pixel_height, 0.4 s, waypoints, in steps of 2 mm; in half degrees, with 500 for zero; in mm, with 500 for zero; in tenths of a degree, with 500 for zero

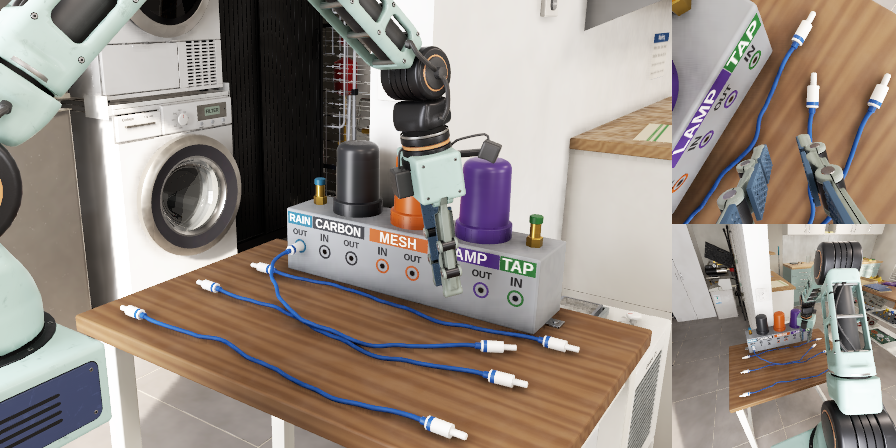R 153 352 912, 19 98 4, 18 0 -98, 30. Base. Camera 1209, 0 29 96, 100 0 0

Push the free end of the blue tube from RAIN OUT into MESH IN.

R485298418500529500502 B500500500
